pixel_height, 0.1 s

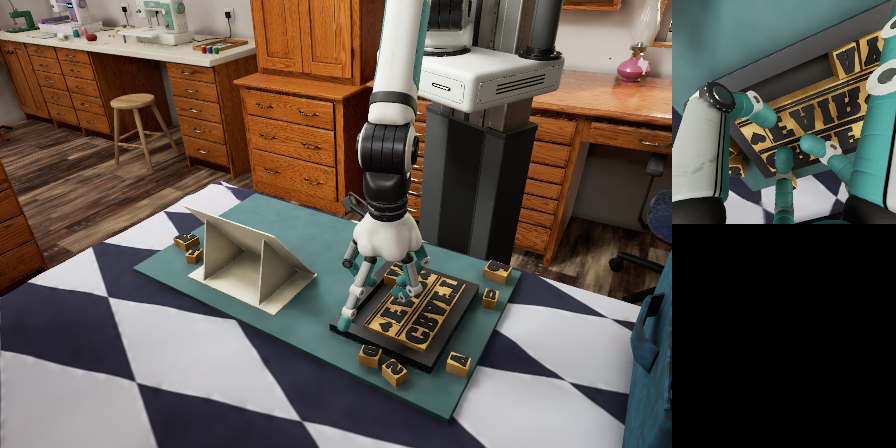R 67 493 605, 2 100 4, 94 -1 -33, 33, tips 0 -25 133, 113 -37 129, 14 20 133, -14 20 133, -113 -37 129. Base. Camera 567, -2 52 86, 100 4 0

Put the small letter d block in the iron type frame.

R382298073500545502501t500500500i499501500m500500500r500500500l501501500
